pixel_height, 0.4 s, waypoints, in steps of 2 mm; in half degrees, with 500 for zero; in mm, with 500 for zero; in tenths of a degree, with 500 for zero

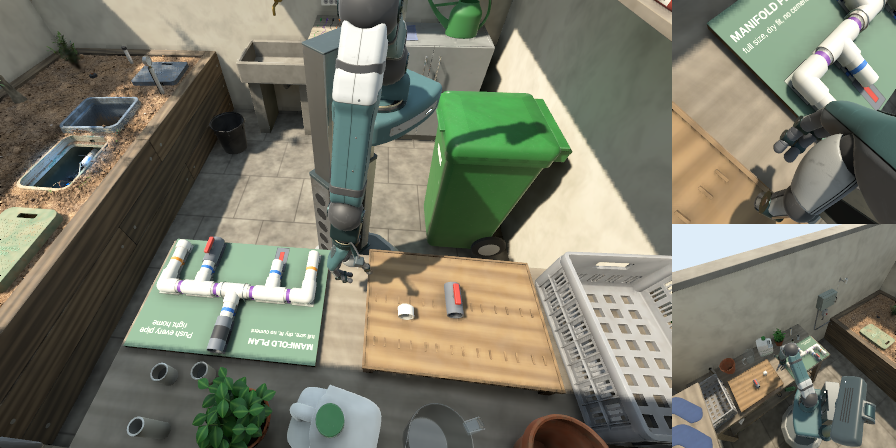R 42 725 391, 60 80 -4, -80 60 6, 46, tips 15 17 124, 24 77 126, 6 77 126. Base. Camera 1732, -2 79 61, 100 2 0

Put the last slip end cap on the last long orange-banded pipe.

R405294518499504500501t500500500i500500500m500500500 B500500500
